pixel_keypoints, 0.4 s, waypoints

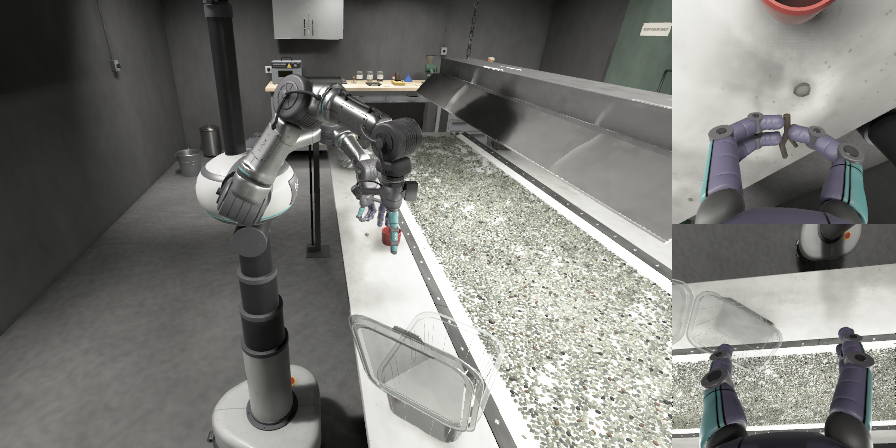R 94 18 670, -1 89 46, -6 -46 88, 83, tips 0 -50 96, 8 49 97, -8 49 97. L 95 -9 1193, -1 88 47, -66 34 -66, 3, tips 0 9 84, 8 -5 85, -8 -6 85. Camera 1492, 1 -89 -46

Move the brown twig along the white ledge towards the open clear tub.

R556419500 L528462420524519427528516422t500494496i500505497m500505497
